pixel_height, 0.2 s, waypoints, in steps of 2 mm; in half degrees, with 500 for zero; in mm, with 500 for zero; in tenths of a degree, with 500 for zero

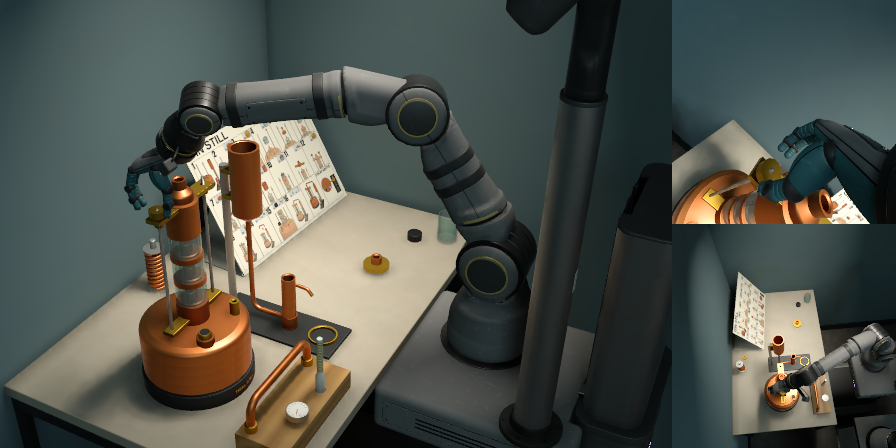R -295 714 1207, 0 100 -1, -87 0 48, 44, tips 14 10 104, 18 66 105, 3 67 105. Base. Camera 1841, 0 53 85, 100 0 0

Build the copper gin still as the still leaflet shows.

R151207563500498500492t479509496i500500500m500500500 B500500499
